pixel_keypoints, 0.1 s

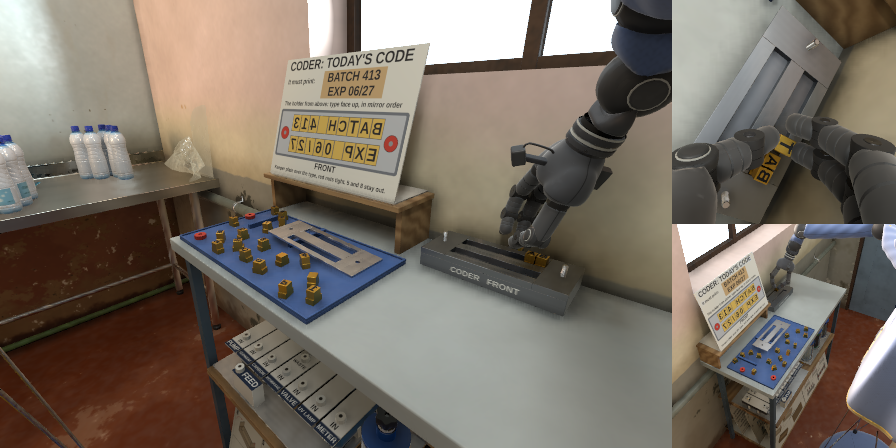R 311 15 575, -13 67 73, 27 -68 68, 7, tips 0 -16 176, 15 11 176, -15 17 178. Base. Camera 320, -2 -93 -36

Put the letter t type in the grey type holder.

R721443514680527516678514508t500506497i500500500m500492497
